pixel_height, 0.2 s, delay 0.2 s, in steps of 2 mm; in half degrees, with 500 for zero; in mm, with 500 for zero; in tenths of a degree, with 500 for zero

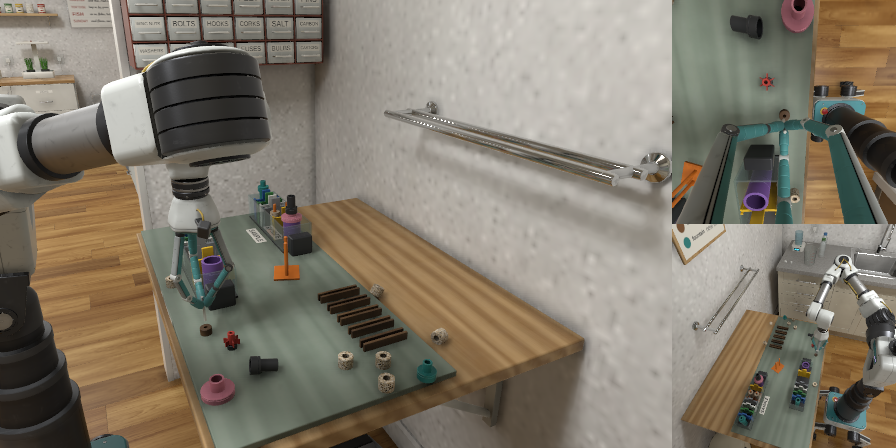R -239 471 793, 0 100 0, -100 0 7, 0, tips 0 -5 199, 6 3 199, -7 4 199. Base. Camera 1332, 0 38 93, 100 0 0

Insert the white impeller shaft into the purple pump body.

R204252460500500500499t500505498i490497496m510496496 B500500500
